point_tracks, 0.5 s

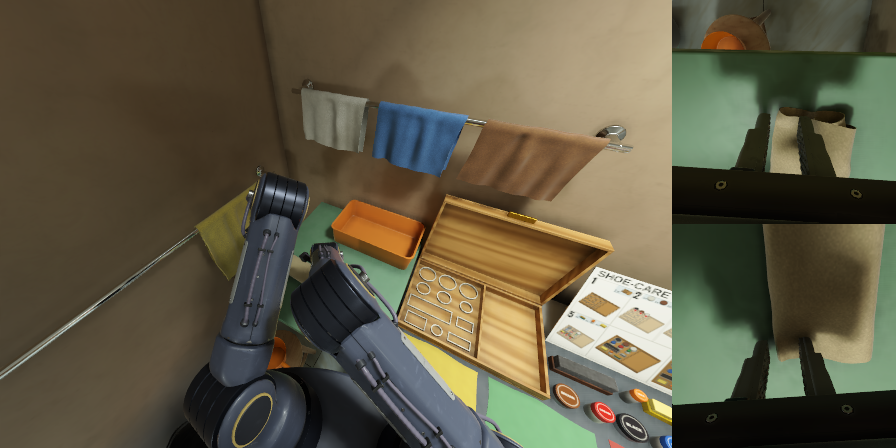R -32 242 765, -1 71 71, 55 -59 60, 26. L -224 150 858, 0 70 71, 54 -60 59, 24. Base. Head 15 45. Camera 736, 0 -70 -71
0: (324.8, 274.8, 0.680)
1: (321.6, 299.2, 0.752)
2: (329.3, 288.7, 0.779)
10: (270.1, 242.1, 0.773)
11: (280.6, 258.3, 0.871)
12: (272.6, 266.3, 0.845)
base: (0.000, 0.000, 0.000)
head: (0.260, 0.787)

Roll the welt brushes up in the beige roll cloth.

0: (324.8, 275.4, 0.681)
1: (321.7, 299.5, 0.753)
2: (329.2, 289.2, 0.780)
10: (270.0, 242.3, 0.774)
11: (280.5, 258.4, 0.872)
12: (272.5, 266.4, 0.847)
head: (0.263, 0.786)
